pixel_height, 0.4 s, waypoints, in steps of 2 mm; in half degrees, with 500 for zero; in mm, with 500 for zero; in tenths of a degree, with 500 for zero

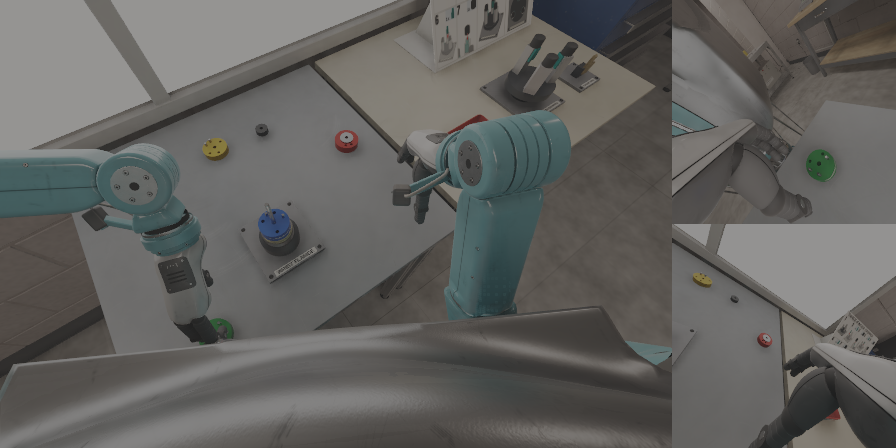R 125 397 268, 0 100 -1, -9 1 100, 96, tips 15 -12 123, 21 106 124, 4 106 125. L -196 459 85, 0 100 0, -30 0 95, 66, tips 15 -6 125, 21 -87 126, 4 -87 126. Base. Camera 1358, 0 90 44, 100 0 0

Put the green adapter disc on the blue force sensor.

R411184481 L204332428499549500501t500501500i500500500m500500500 B500500500
